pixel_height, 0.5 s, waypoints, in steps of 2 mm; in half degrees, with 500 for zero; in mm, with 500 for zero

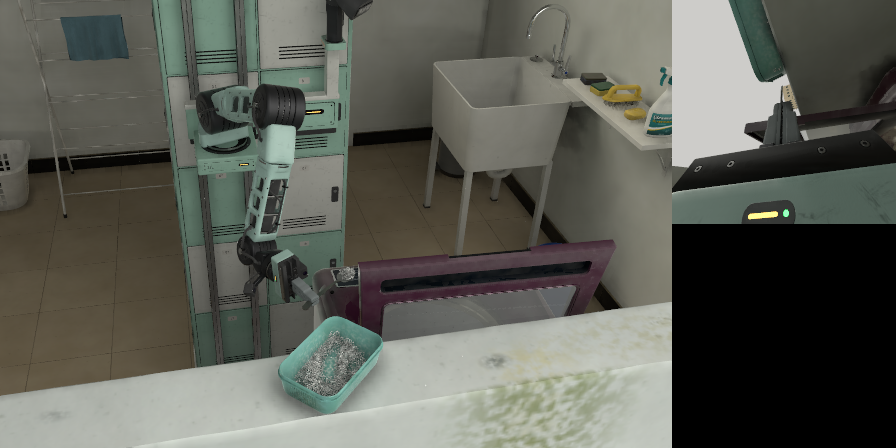R -27 1021 1188, 62 0 -79, 7 100 6, 1. Camera 2211, 1 57 82, 100 -2 0

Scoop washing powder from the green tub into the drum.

R349294569500490500499
